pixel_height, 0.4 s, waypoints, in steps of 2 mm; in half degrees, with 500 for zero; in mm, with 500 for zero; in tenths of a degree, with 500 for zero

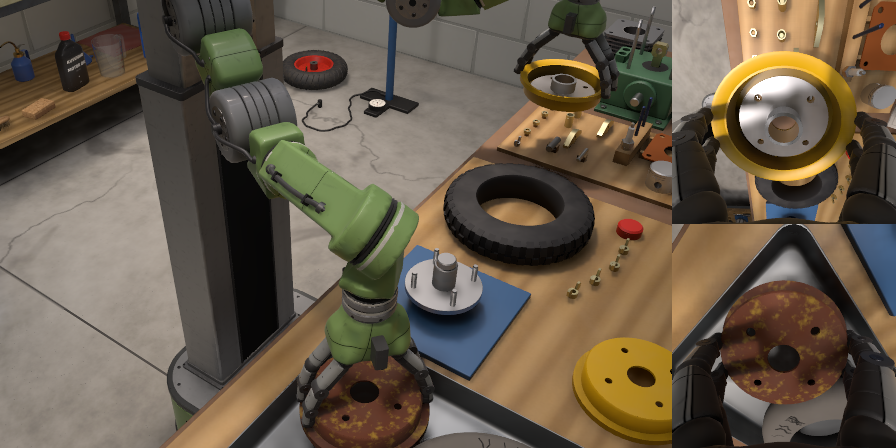R 35 696 563, -1 100 0, 97 1 25, 126, tips 19 -72 146, 18 72 146, -18 73 146, -18 -73 146. L 422 594 1208, 0 100 0, 81 1 -58, 126, tips 18 82 141, 18 -83 141, -18 -83 141, -18 82 141. Base. Camera 1566, 0 61 79, 100 0 0

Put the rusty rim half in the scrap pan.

R362405423500500500488t498531505i502453505m502454505r502549505 L564076487500500500500t498468508i503539509m503553509r503452509
